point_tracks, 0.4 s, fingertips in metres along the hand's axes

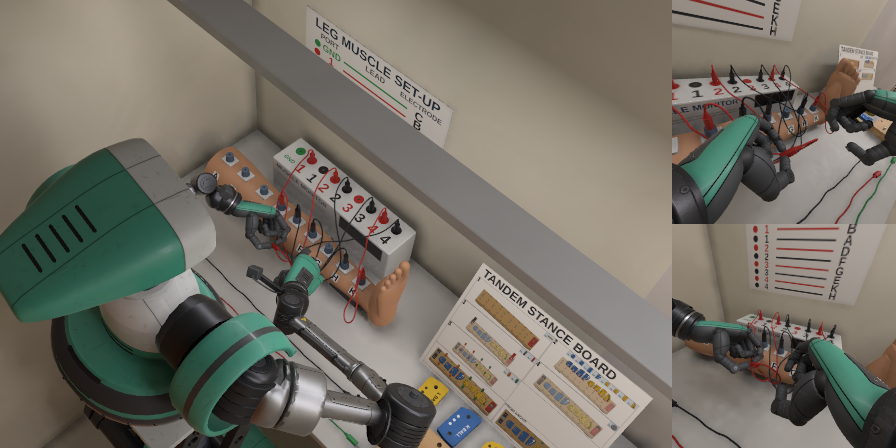R -107 98 1683, -35 4 93, 64 -72 27, 11, tips 17 28 106, 17 66 108, 6 44 74, -10 40 66, -22 39 60. L -143 57 1751, 30 94 16, -87 34 -35, 1, tips 18 -35 106, 18 -57 108, 7 -45 63, -10 -42 56, -22 -42 51. Base. Camera 2420, 6 -58 -81
0: (304.1, 267.9, 1.571)
1: (282.5, 272.1, 1.679)
2: (291.7, 261.7, 1.687)
3 thumb: (0.017, 0.028, 0.106)
4 index: (0.017, 0.066, 0.108)
5 middle: (0.006, 0.044, 0.074)
6 ring: (-0.010, 0.040, 0.066)
7 little: (-0.022, 0.039, 0.060)
10: (257.1, 199.0, 1.732)
11: (269.6, 249.3, 1.748)
12: (277.6, 246.2, 1.755)
13 thumb: (0.018, -0.035, 0.106)
14 index: (0.018, -0.057, 0.108)
15 middle: (0.007, -0.045, 0.063)
16 ring: (-0.010, -0.042, 0.056)
17 little: (-0.022, -0.042, 0.051)
base: (0.000, 0.000, 0.000)

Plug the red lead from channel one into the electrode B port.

0: (296.1, 256.3, 1.597)
1: (277.3, 257.4, 1.707)
2: (286.5, 247.0, 1.713)
3 thumb: (0.018, 0.028, 0.106)
4 index: (0.018, 0.066, 0.108)
5 middle: (0.006, 0.043, 0.074)
7 little: (-0.021, 0.039, 0.060)
10: (263.6, 202.3, 1.740)
11: (276.0, 252.9, 1.743)
12: (284.0, 250.1, 1.748)
13 thumb: (0.018, -0.041, 0.104)
14 index: (0.019, -0.051, 0.105)
16 ring: (-0.010, -0.042, 0.057)
